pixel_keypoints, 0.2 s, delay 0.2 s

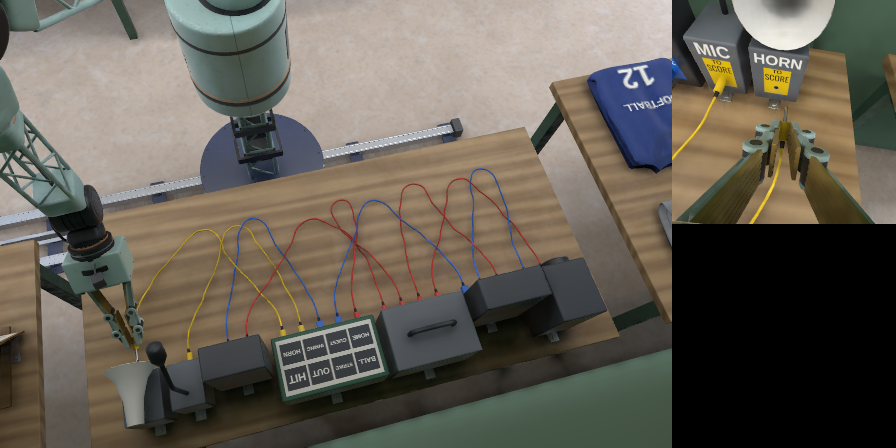R -480 262 1221, 15 87 47, -96 24 -12, 12. Base. Camera 1302, 2 -38 -92

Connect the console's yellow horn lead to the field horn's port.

R291613496312672496303676497 B500500500
